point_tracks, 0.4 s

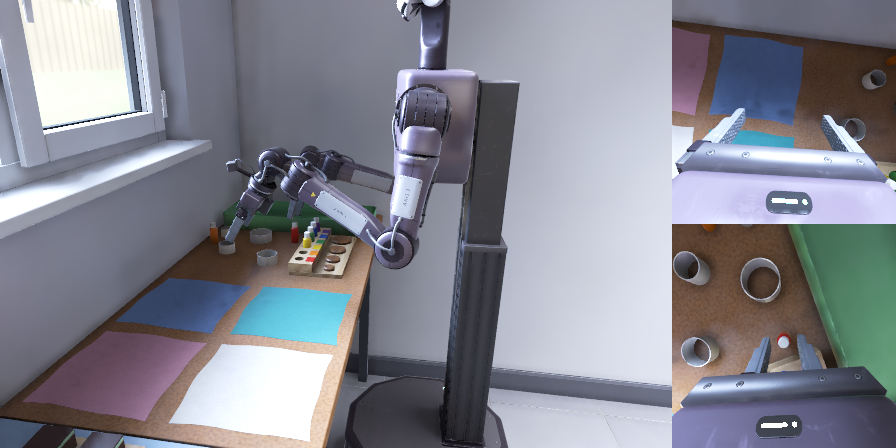R -142 -35 1640, -28 86 44, 45 -28 85, 38. L -253 12 1251, -49 79 36, 15 -33 93, 110. Base. Camera 606, 1 -95 -33
0: (302.1, 181.3, 1.588)
1: (288.8, 215.0, 1.616)
2: (297.7, 210.5, 1.665)
10: (258.1, 190.1, 1.208)
11: (246.0, 219.7, 1.312)
12: (229.0, 236.5, 1.190)
base: (0.000, 0.000, 0.000)

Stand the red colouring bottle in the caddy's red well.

0: (302.3, 185.1, 1.591)
1: (289.0, 218.6, 1.619)
2: (297.9, 214.0, 1.668)
10: (258.1, 190.0, 1.208)
11: (246.0, 219.7, 1.311)
12: (229.1, 236.5, 1.190)
